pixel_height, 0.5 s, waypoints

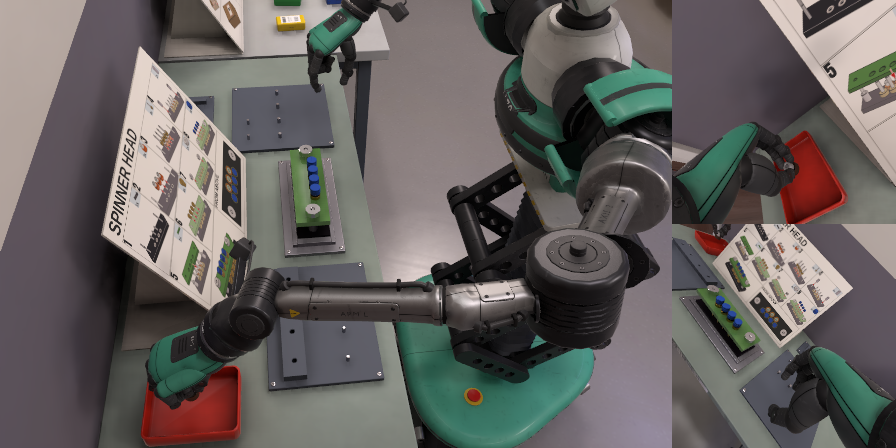R 0 675 986, 0 100 0, -89 0 -45, 25, tips 16 19 124, 15 74 125, 6 44 74, -10 40 66, -21 39 60. L -184 735 376, -1 100 -1, 99 1 11, 5, tips 15 -37 124, 24 -57 125, 6 -56 126, -10 -43 56, -22 -42 51. Base. Camera 808, 1 74 67, 100 -2 0

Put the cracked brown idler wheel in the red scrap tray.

R330081133500500500499t500500500i501500500m500500500r500500500l500500500 L193398033500500500495t499490497i499504499m500506497r500500500l501501500 B500500500
